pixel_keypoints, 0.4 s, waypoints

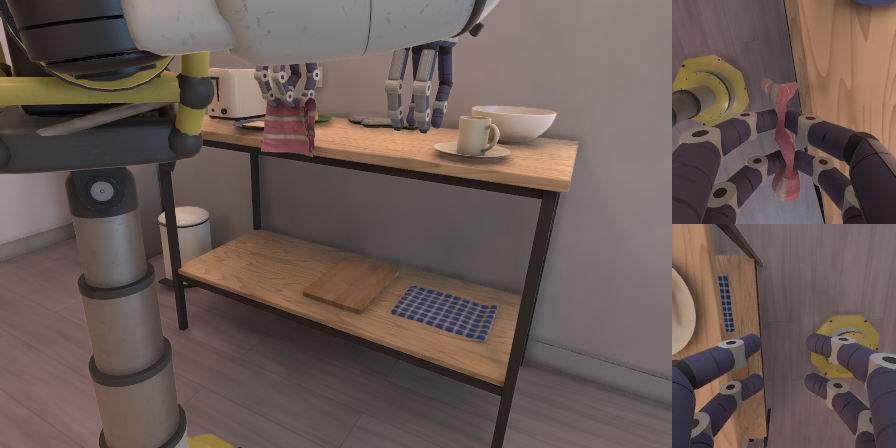R 180 -232 950, -2 93 36, -49 30 -82, 56, tips 30 -41 235, 29 41 234, -29 41 235, -29 -41 234. L -131 -338 1181, -1 93 36, 65 -27 71, 0, tips 29 9 234, 29 -17 234, -29 -4 232, -29 21 233. Camera 1140, 3 -93 -36

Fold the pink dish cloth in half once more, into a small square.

R586255501586339500574344500t500499500i500500500m500500500r500500500 L445257528448324528444326526t500478489i500533484m500527484r500471487
